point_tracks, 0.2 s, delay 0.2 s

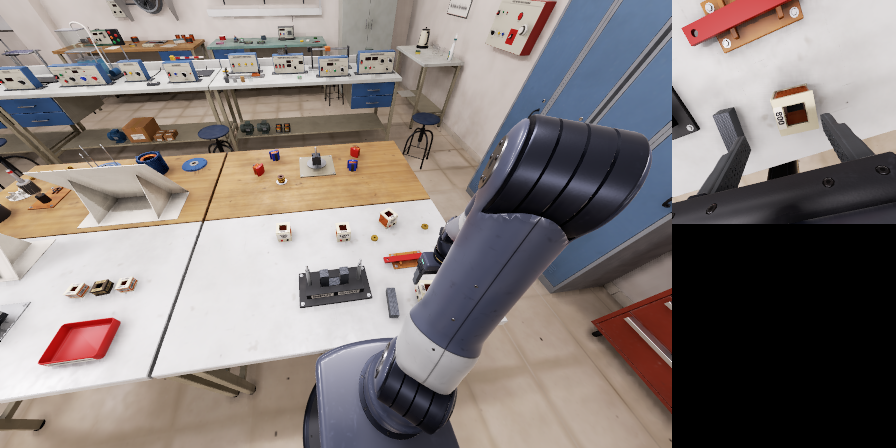R 294 173 698, -2 67 74, 100 -3 5, 82. Base. Head -8 48. Camera 750, 0 -67 -74
0: (443.8, 256.7, 0.609)
1: (413.3, 279.1, 0.695)
2: (445.2, 277.6, 0.701)
base: (0.000, 0.000, 0.000)
head: (-0.140, 0.836)

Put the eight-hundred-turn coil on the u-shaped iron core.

0: (445.2, 263.0, 0.630)
1: (415.7, 284.0, 0.717)
2: (446.8, 282.5, 0.721)
